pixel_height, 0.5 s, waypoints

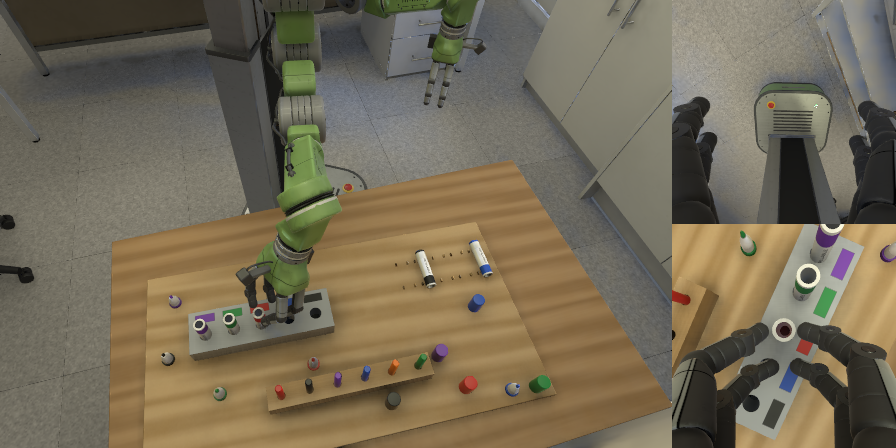R -109 731 297, -32 91 -26, -62 1 79, 24, tips 19 -21 147, 18 20 146, -18 13 144, -18 -13 144. L 290 752 950, 0 100 0, -26 0 -96, 126, tips 18 74 147, 18 -74 147, -18 -74 147, -18 74 147. Base. Camera 831, 2 84 55, 100 -2 0

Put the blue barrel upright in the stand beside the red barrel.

R316284131512477489499t500501500i500501500m500506502r500492503 L437083079500500500500 B500500500
